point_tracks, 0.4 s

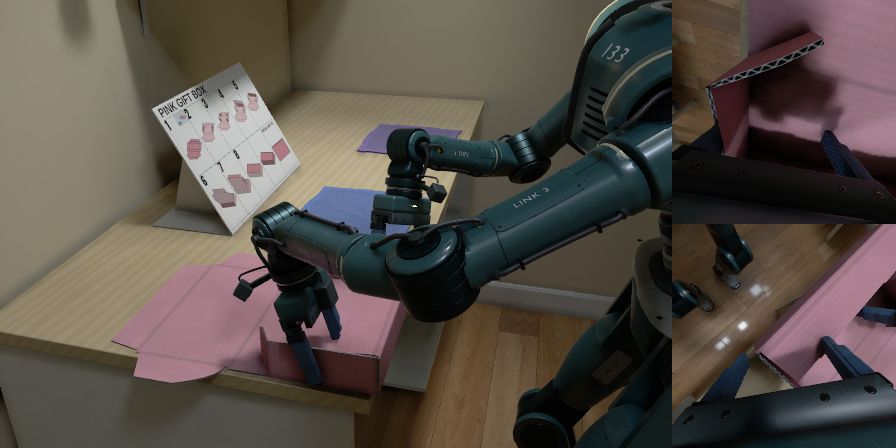R 105 73 1181, -10 99 5, -68 -3 -74, 101. L -16 194 1019, 31 90 30, 27 -39 88, 109. Base. Camera 1441, -2 -90 -44
0: (402.6, 196.1, 1.175)
1: (415.7, 264.1, 1.226)
2: (373.3, 265.1, 1.136)
10: (298.4, 281.7, 0.984)
11: (336.0, 329.1, 1.076)
12: (311.4, 376.6, 0.963)
base: (0.000, 0.000, 0.000)

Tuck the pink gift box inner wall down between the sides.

0: (409.6, 200.9, 1.164)
1: (429.9, 270.5, 1.200)
2: (374.6, 269.4, 1.142)
10: (299.7, 286.3, 0.990)
11: (336.4, 335.0, 1.081)
12: (312.2, 381.0, 0.965)
